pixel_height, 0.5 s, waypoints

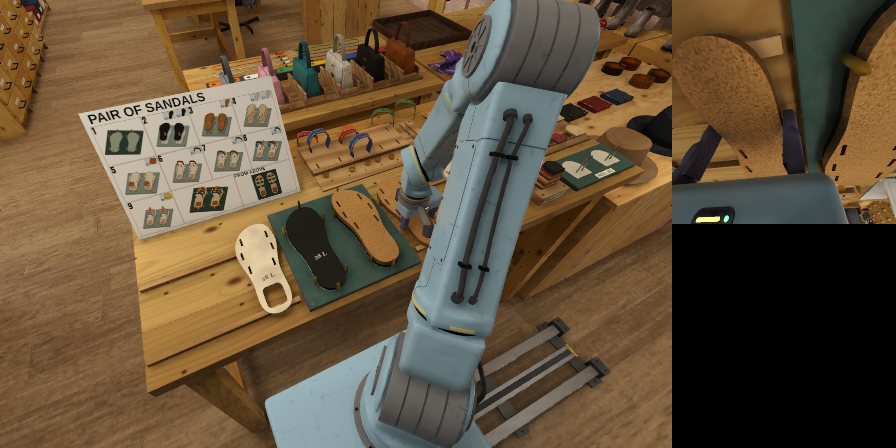R 173 612 509, -1 100 0, -89 -1 -46, 72. Base. Camera 625, 0 77 64, 100 0 0

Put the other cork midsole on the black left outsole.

R405224012500500500459
